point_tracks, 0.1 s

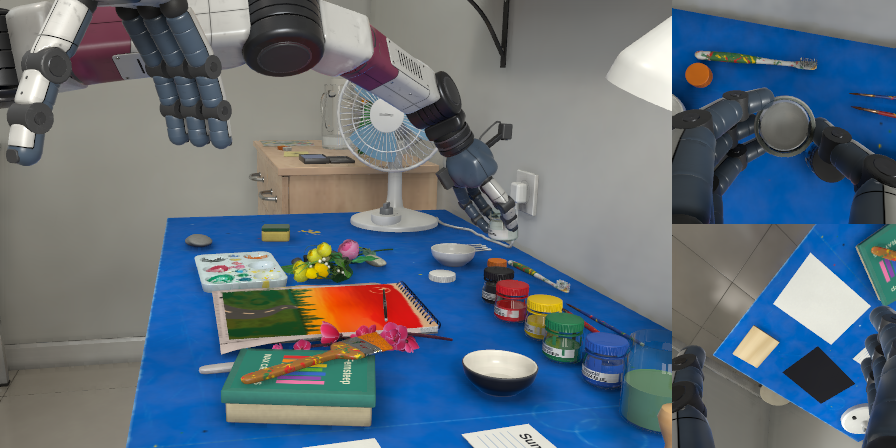R -149 -65 491, -1 98 21, 56 -17 81, 126, tips 0 -75 145, 23 74 147, 0 74 147, -23 74 147. L 271 -9 1156, 54 77 34, 30 21 -93, 37, tips 0 28 145, 23 -17 146, 0 -26 146, -23 -20 147. Camera 351, 1 -98 -21
0: (113.0, -50.9, 0.466)
1: (27.3, 137.9, 0.431)
2: (197.3, 125.1, 0.550)
3: (0.000, -0.075, 0.145)
4: (0.023, 0.074, 0.147)
5: (0.000, 0.074, 0.147)
6: (-0.023, 0.074, 0.147)
10: (465.1, 158.9, 1.115)
11: (508.6, 221.0, 1.129)
12: (490.8, 214.0, 1.182)
13: (0.000, 0.028, 0.145)
14: (0.023, -0.017, 0.146)
15: (0.000, -0.026, 0.146)
16: (-0.023, -0.020, 0.147)

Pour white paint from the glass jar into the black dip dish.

0: (112.4, -51.1, 0.466)
1: (26.9, 137.9, 0.431)
2: (197.0, 124.9, 0.550)
10: (461.6, 155.6, 1.093)
11: (504.2, 219.8, 1.103)
12: (494.7, 214.4, 1.144)
13: (0.000, 0.016, 0.141)
14: (0.023, -0.011, 0.144)
15: (0.000, -0.020, 0.145)
16: (-0.023, -0.012, 0.144)
